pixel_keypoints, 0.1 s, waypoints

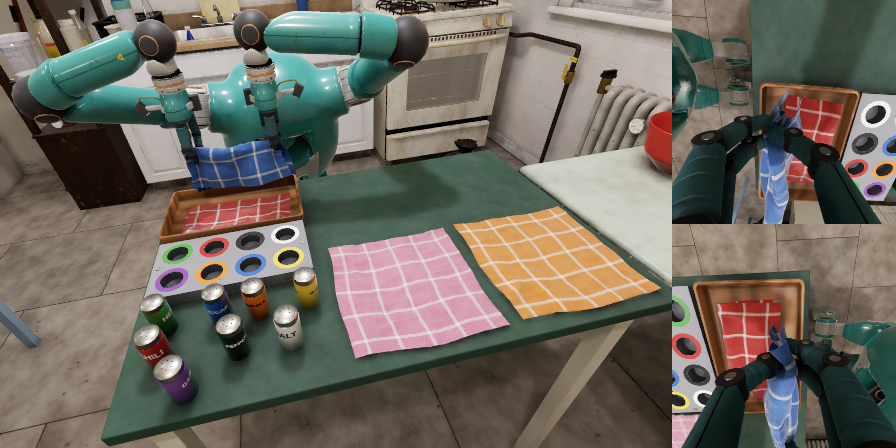R -322 -155 789, 6 78 62, -21 -60 77, 0, tips 0 -6 146, 12 5 148, -12 5 147. L -142 -180 800, 6 79 61, 22 59 -78, 0, tips 0 -9 140, 12 -22 145, -12 -18 147. Base. Camera 480, -6 -79 -61

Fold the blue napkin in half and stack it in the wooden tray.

R333321508350402505352396505t500531479i500474485m500474485 L419306506430387505430382505t500484487i500512496m500525489 B500501500
